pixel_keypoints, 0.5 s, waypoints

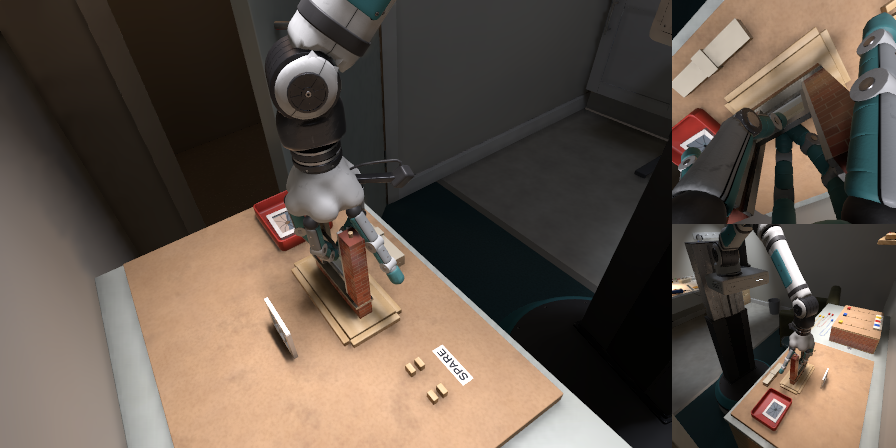R -1 32 602, 13 72 68, -85 44 -30, 3, tips 0 -9 146, 100 -33 140, 6 8 146, -6 8 147, -100 -33 140. Camera 551, -11 -73 -67

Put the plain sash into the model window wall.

R485431498507524499490537497t500499500i501500500m500501500r498502500l499501500
